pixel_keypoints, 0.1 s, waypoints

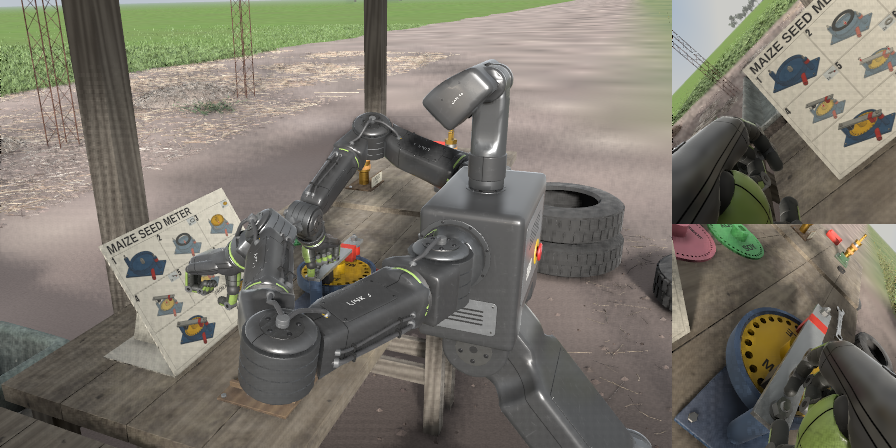R -45 119 1441, 4 90 43, 27 -42 87, 13, tips 17 27 106, 18 66 108, 7 44 68, -10 40 60, -22 40 54. L -227 140 1109, -22 87 43, 84 40 -37, 15, tips 17 -26 106, 17 -69 108, 6 -43 74, -10 -40 66, -22 -39 60. Base. Camera 714, -2 -94 -35

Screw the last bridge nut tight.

R478506501481580499479567504t500500500i500500500m500500505r500500503l501499505 L383528501383621500367606502t500500500m500500500r500499499l500500500 B501500500
